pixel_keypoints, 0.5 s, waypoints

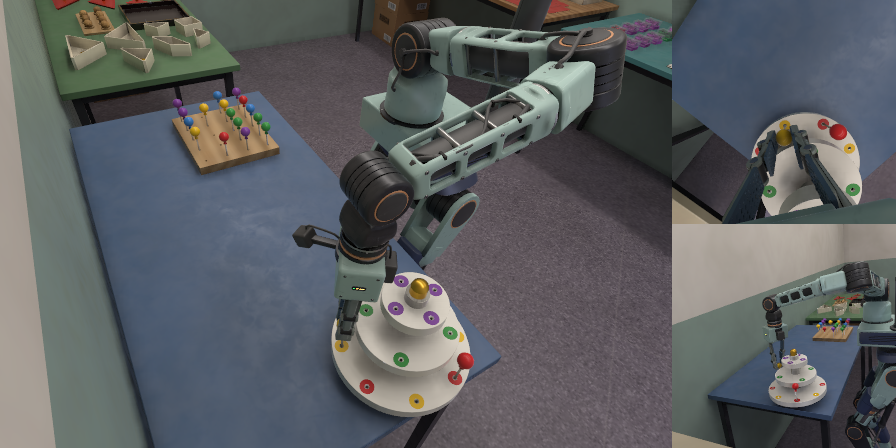R 15 159 667, -11 71 69, 5 -69 72, 24. Base. Camera 701, 7 -71 -70

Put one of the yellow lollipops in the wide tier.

R519579509507662511508631505 B500500500
